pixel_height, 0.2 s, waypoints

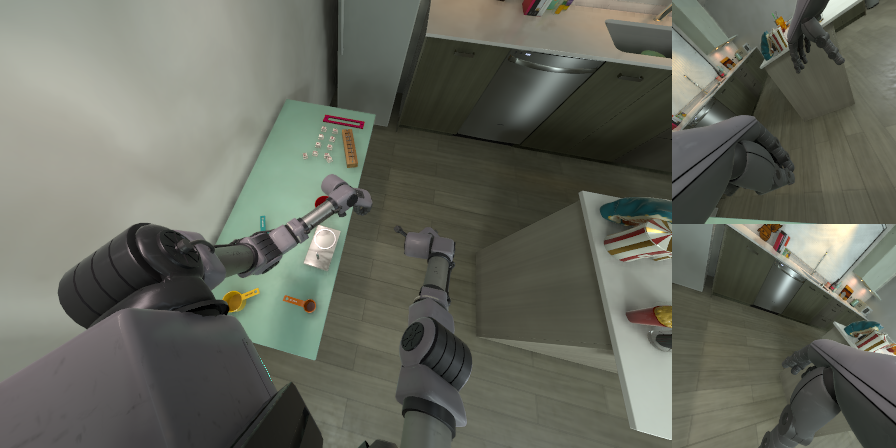R 316 822 282, 0 100 0, 81 0 59, 96, tips 15 -12 123, 26 105 124, 5 106 125, -16 106 122, -40 102 103. L 102 834 420, 1 100 0, -98 0 -18, 0, tips 15 -43 125, 21 -55 125, 5 -50 126, -11 -41 61, -27 -38 55. Base. Camera 956, 0 92 40, 100 0 0

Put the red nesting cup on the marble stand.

R417242134 L359211121500488500501t499505501i500494502m500494501r500500500l500500500
